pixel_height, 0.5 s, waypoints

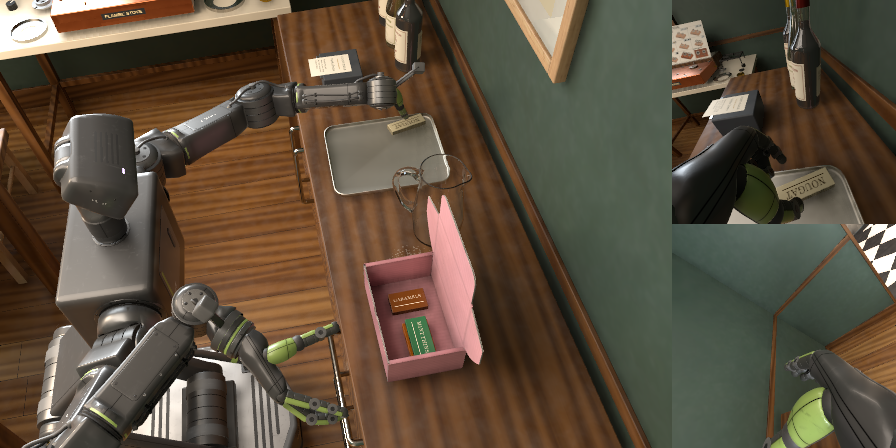R -50 847 383, 99 9 11, 8 33 -94, 96, tips 15 -12 123, 21 106 124, 4 106 125, -13 107 122, -28 104 102. L 99 1155 1250, 40 90 16, 38 0 -93, 30, tips 15 -16 124, 15 -78 126, 6 -43 75, -10 -40 66, -21 -40 59. Base. Camera 1243, -5 80 60, 100 6 0

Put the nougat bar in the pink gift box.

R334369395 L407124020500499500501t500500500i500500500m500500500r500500500l500500500 B500500500
